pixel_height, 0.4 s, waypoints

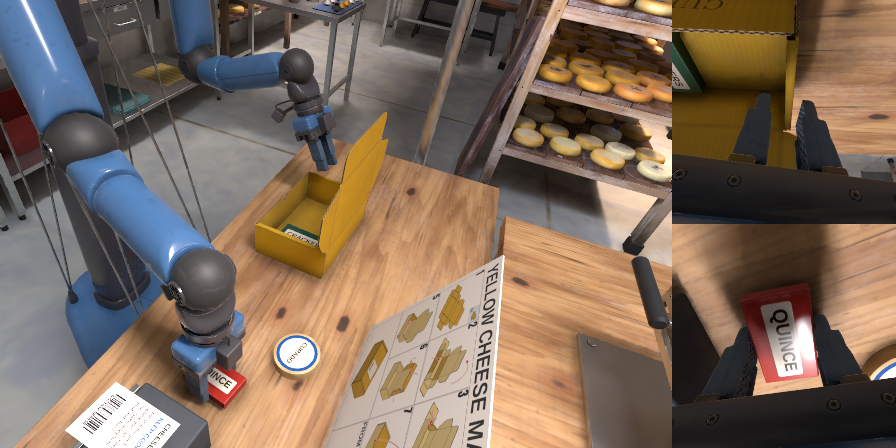R -112 617 350, 0 100 0, 50 0 86, 51. L 44 521 858, 40 89 -23, 55 -3 83, 26. Base. Camera 643, 8 63 77, 99 -13 0

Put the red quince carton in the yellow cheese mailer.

R258293075505492497498 L326162122 B500500500
